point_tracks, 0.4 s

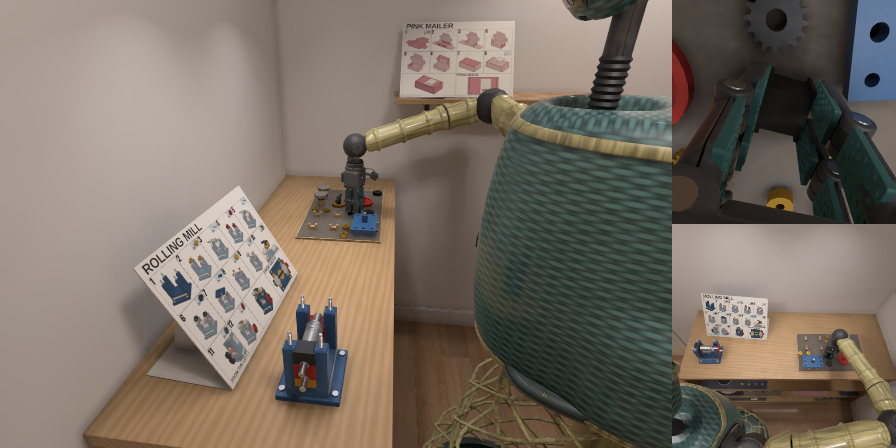R 69 -67 1462, 1 90 43, -46 39 -80, 31. Base. Camera 624, -1 -90 -44
0: (353.9, 175.0, 1.410)
1: (356.2, 203.0, 1.483)
2: (350.6, 207.8, 1.442)
base: (0.000, 0.000, 0.000)

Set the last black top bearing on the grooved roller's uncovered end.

0: (353.8, 174.1, 1.409)
1: (355.6, 202.7, 1.477)
2: (351.1, 206.4, 1.445)
